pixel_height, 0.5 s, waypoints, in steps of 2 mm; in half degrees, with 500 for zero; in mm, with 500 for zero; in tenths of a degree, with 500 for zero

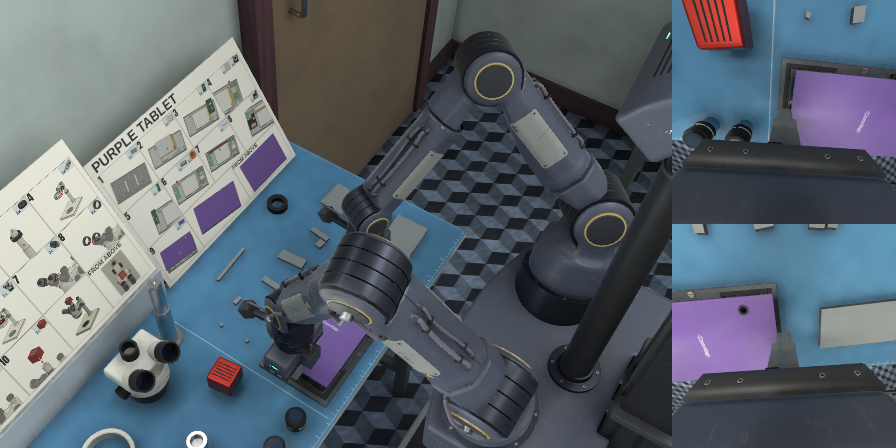R 77 1316 843, 2 100 1, 54 -2 84, 0. L -49 1315 651, -1 100 -1, 54 1 84, 0. Base. Camera 2161, 1 80 60, 100 -2 0

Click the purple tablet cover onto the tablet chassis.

R358288417499500502501 L293374417501501499501 B500500500
